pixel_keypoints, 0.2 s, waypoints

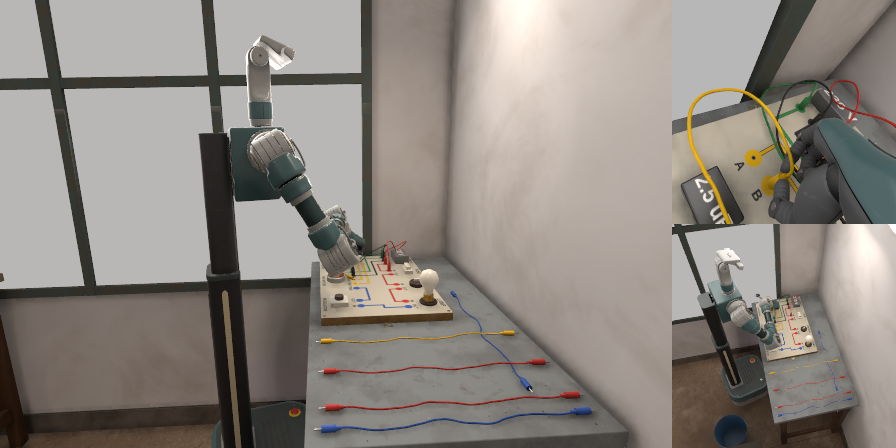R 61 139 1531, -5 94 33, 83 -15 54, 1, tips 18 34 107, 19 56 108, 7 44 70, -10 41 63, -22 39 57. Base. Camera 1323, -2 -98 -22

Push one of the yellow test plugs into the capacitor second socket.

R516509500513552502515551498t501509495i502491495m500500499r500501499l500500500 B500500500
